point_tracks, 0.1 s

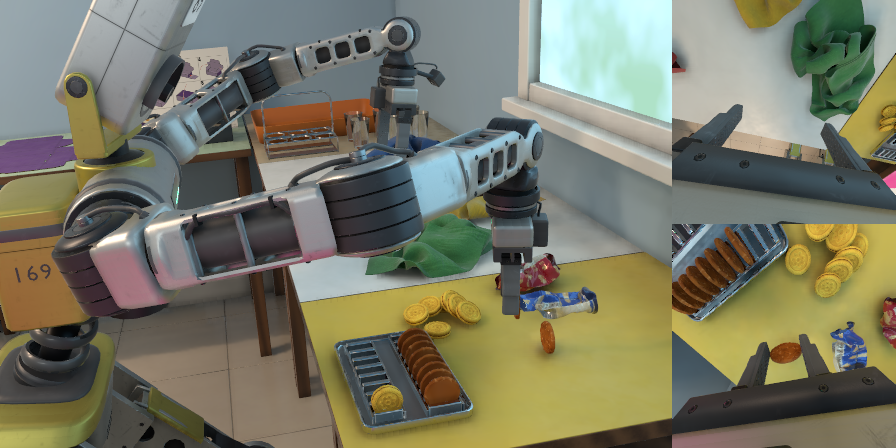R 231 96 928, 7 93 35, 18 -36 92, 42. L 104 -142 1315, -6 94 32, 21 33 -92, 110. Base. Camera 514, -7 -93 -35
0: (510.1, 210.4, 0.886)
1: (509.8, 306.2, 0.899)
2: (507.6, 285.1, 0.956)
10: (395.8, 83.3, 1.277)
11: (400.0, 155.8, 1.255)
12: (380.7, 140.0, 1.375)
base: (0.000, 0.000, 0.000)

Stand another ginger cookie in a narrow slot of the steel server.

0: (484.8, 207.7, 0.890)
1: (477.4, 301.7, 0.908)
2: (490.9, 283.2, 0.956)
10: (395.9, 83.5, 1.277)
11: (400.1, 156.0, 1.255)
12: (380.8, 140.2, 1.375)
